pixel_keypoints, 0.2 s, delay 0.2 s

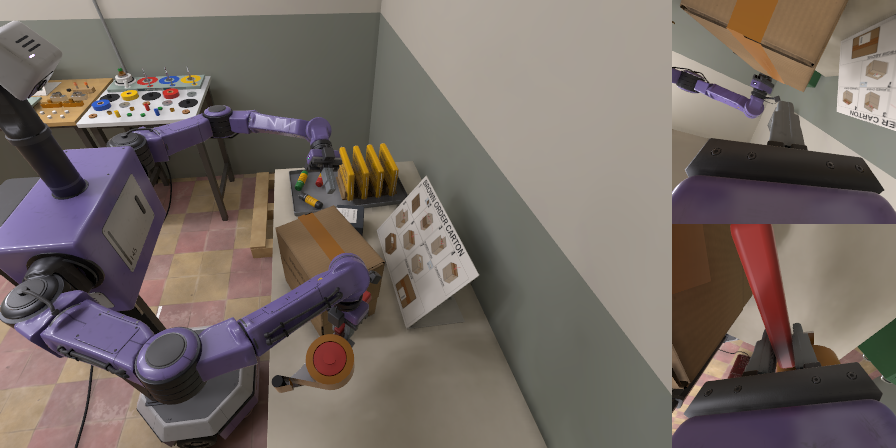R 18 257 800, -3 74 67, 79 43 -44, 26. L -16 -106 967, 21 91 -35, 91 -4 42, 0. Base. Camera 961, 1 -69 -72

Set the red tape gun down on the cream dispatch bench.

R512651618503686590508694605 L486395500497445500491445500 B500500500
